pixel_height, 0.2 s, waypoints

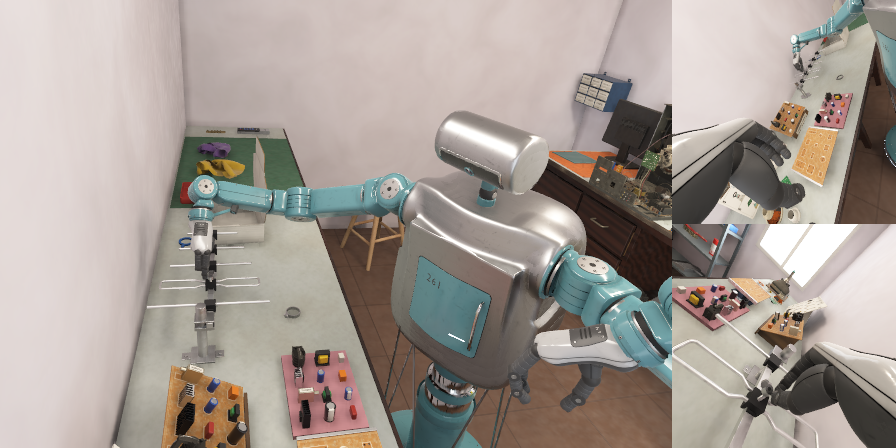R -280 723 1021, 1 99 -10, 11 -10 -99, 0, tips 15 42 124, 16 55 125, 7 45 62. L 330 473 446, 0 100 0, 94 0 -34, 38, tips 15 -20 124, 21 -73 125, 4 -73 125. Base. Camera 886, 4 47 88, 100 -9 0

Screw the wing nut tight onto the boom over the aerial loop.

R204270170501501499500t503512496i502488495m500500500 L545394413500500500499t500500500i500499500m500500500 B500500500
